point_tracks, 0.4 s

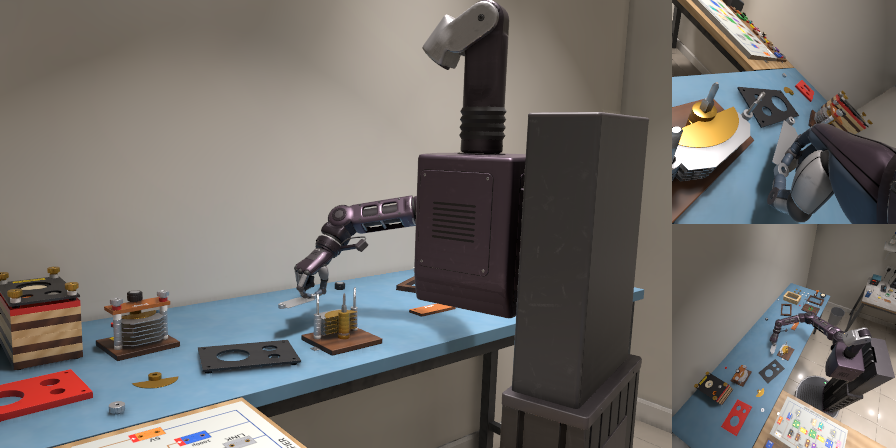R -57 173 1412, -5 99 12, -76 3 -65, 5, tips 15 26 90, 15 50 91, 5 37 53, -8 35 48, -17 33 46. Base. Camera 455, 1 -99 -15
0: (313.1, 246.6, 1.398)
1: (314.7, 297.2, 1.420)
2: (306.2, 298.4, 1.404)
3: (0.015, 0.026, 0.090)
4: (0.015, 0.050, 0.091)
5: (0.005, 0.037, 0.053)
6: (-0.008, 0.035, 0.048)
7: (-0.017, 0.033, 0.046)
base: (0.000, 0.000, 0.000)

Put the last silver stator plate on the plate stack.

0: (321.9, 237.8, 1.388)
1: (322.7, 289.1, 1.408)
2: (315.6, 289.9, 1.396)
3: (0.016, 0.033, 0.088)
4: (0.016, 0.044, 0.089)
7: (-0.016, 0.033, 0.046)
